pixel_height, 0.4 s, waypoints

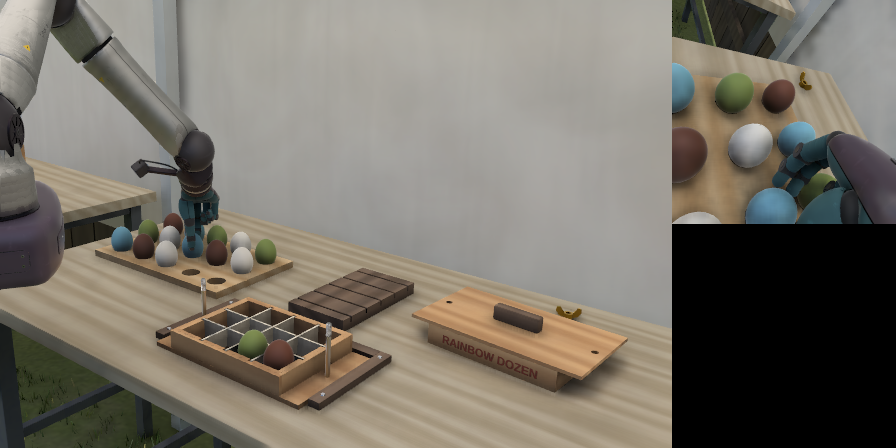R -284 465 1380, 0 100 0, -14 0 99, 40, tips 15 19 125, 24 74 125, 6 74 125, -10 41 66, -21 39 60. Base. Camera 515, 1 29 96, 100 -3 0

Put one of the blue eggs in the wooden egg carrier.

R191238049500500500484t501508499i500497500m500496499r500500499l500500498 B500500500
